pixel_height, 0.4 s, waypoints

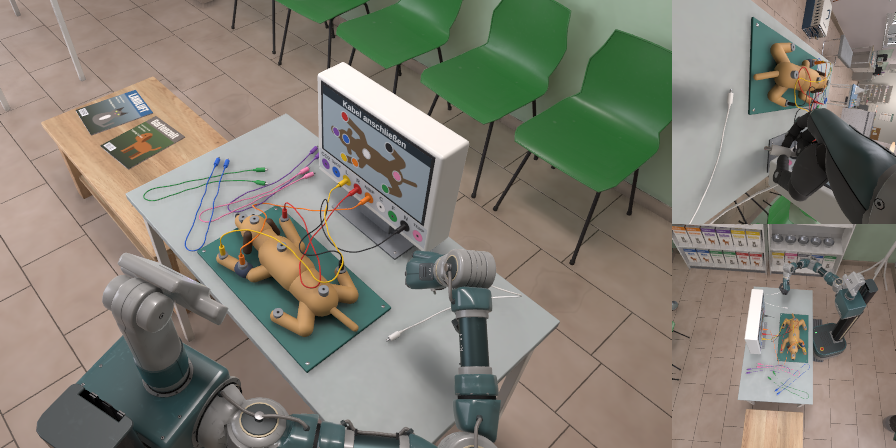R 210 998 751, 35 76 54, -94 27 22, 2, tips 17 34 106, 19 58 108, 6 45 63, -10 43 56, -22 42 51. Base. Camera 1209, 0 74 67, 100 0 0

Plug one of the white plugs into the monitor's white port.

R422264215505474475498t499507497i501492496m500500500r500500500l501499501 B500500500
